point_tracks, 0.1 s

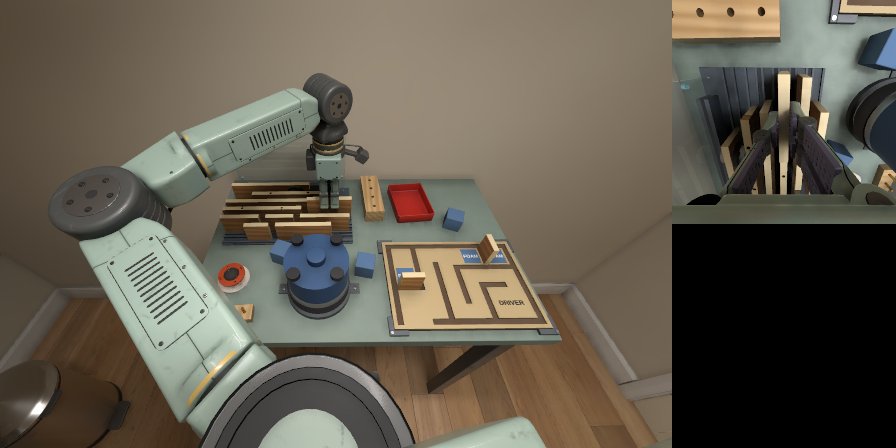R -16 -61 654, 0 66 75, 2 75 -66, 11. Base. Head -14 49. Camera 543, 0 -66 -75
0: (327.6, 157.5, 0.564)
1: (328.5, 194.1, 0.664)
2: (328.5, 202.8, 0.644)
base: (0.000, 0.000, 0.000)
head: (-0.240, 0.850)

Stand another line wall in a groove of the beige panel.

0: (328.6, 140.2, 0.530)
1: (329.0, 183.2, 0.627)
2: (329.9, 188.7, 0.614)
head: (-0.239, 0.850)
